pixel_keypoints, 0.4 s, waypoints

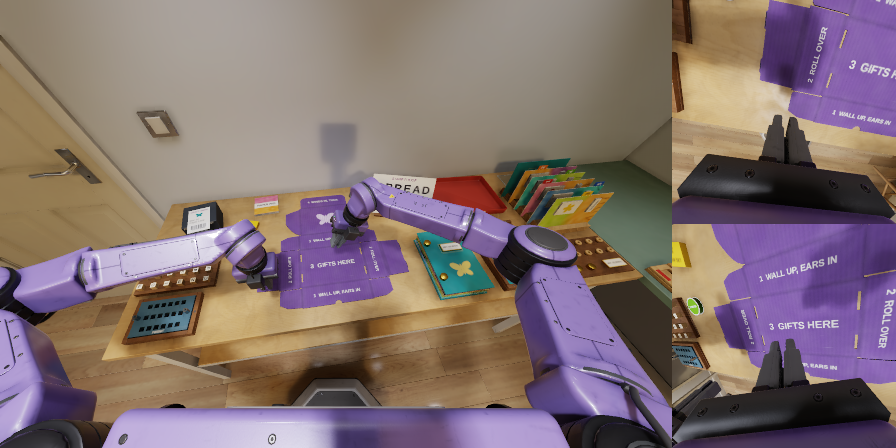R 0 57 701, -38 61 70, 91 13 38, 8. L -190 162 610, -1 61 80, 99 -12 11, 8. Base. Head 0 50. Camera 1500, 0 -64 -77

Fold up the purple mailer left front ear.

R515510565497541562502541556 L423575577438600565431601567 B500500500 E500500
